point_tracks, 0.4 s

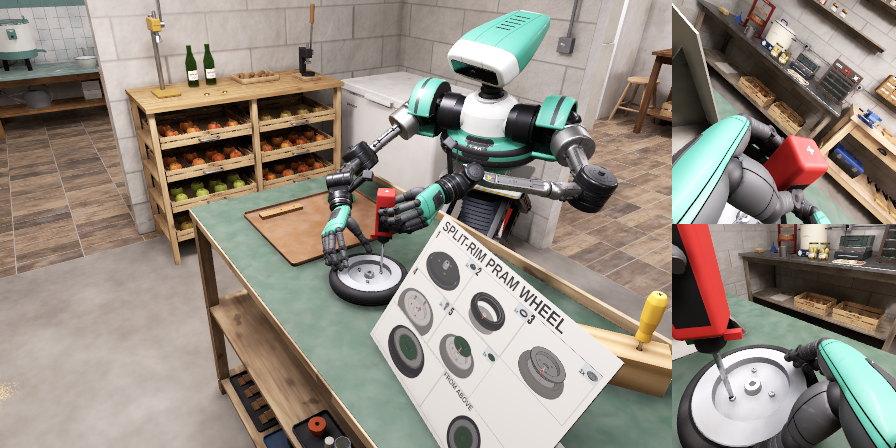R 50 81 1202, 45 89 -2, -56 26 -78, 96, tips 17 -11 122, 21 106 124, 4 106 125, -12 106 122, -28 104 102. L 113 -33 1100, -94 21 28, 16 -47 87, 36, tips 15 -20 124, 21 -70 126, 4 -70 125, -12 -71 122, -27 -67 109. Base. Camera 1523, 0 -88 -48
0: (333.5, 212.7, 1.205)
1: (366.9, 248.4, 1.248)
2: (342.2, 263.1, 1.157)
3: (0.017, -0.011, 0.122)
4: (0.021, 0.106, 0.124)
5: (0.004, 0.106, 0.125)
6: (-0.012, 0.106, 0.122)
7: (-0.028, 0.104, 0.102)
10: (436.5, 196.6, 1.067)
11: (385.2, 203.2, 1.125)
12: (383.5, 214.0, 1.076)
13: (0.015, -0.020, 0.124)
14: (0.021, -0.070, 0.126)
15: (0.004, -0.070, 0.125)
16: (-0.012, -0.071, 0.122)
17: (-0.027, -0.067, 0.109)
base: (0.000, 0.000, 0.000)

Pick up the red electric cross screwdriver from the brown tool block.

0: (332.9, 216.2, 1.207)
1: (366.5, 251.4, 1.251)
2: (341.8, 266.8, 1.161)
3: (0.012, -0.007, 0.122)
6: (-0.015, 0.101, 0.123)
10: (435.7, 199.8, 1.068)
11: (384.3, 207.8, 1.120)
12: (383.1, 215.9, 1.085)
13: (0.016, -0.061, 0.109)
14: (0.020, -0.049, 0.119)
15: (0.005, -0.058, 0.121)
16: (-0.011, -0.065, 0.121)
17: (-0.028, -0.066, 0.108)
